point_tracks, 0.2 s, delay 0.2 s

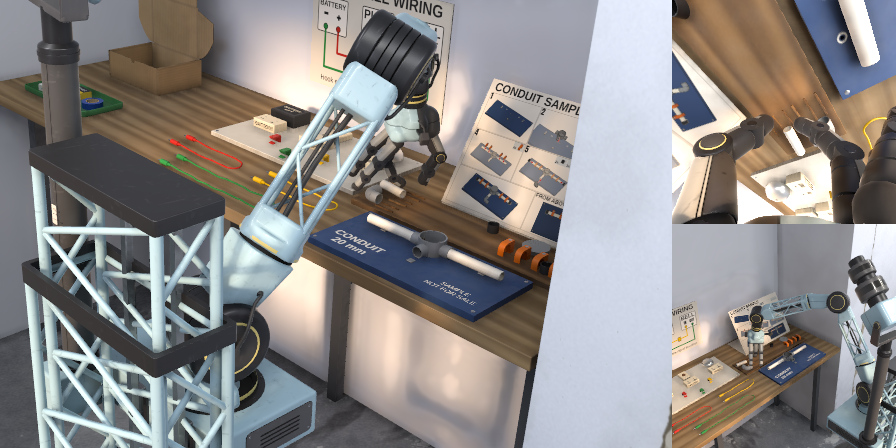R 165 -102 2120, 4 85 53, -99 11 -11, 25, tips 0 -25 176, 30 125 157, 0 23 178, -30 124 156. Base. Camera 896, 5 -90 -43
0: (411.3, 126.2, 2.056)
1: (421.1, 174.8, 2.122)
2: (400.7, 177.1, 2.117)
3: (0.000, -0.025, 0.176)
4: (0.030, 0.125, 0.157)
5: (0.000, 0.023, 0.178)
6: (-0.030, 0.124, 0.156)
base: (0.000, 0.000, 0.000)

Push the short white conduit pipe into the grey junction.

0: (406.4, 120.5, 2.095)
1: (412.6, 169.5, 2.161)
2: (394.8, 173.1, 2.143)
4: (0.030, 0.124, 0.157)
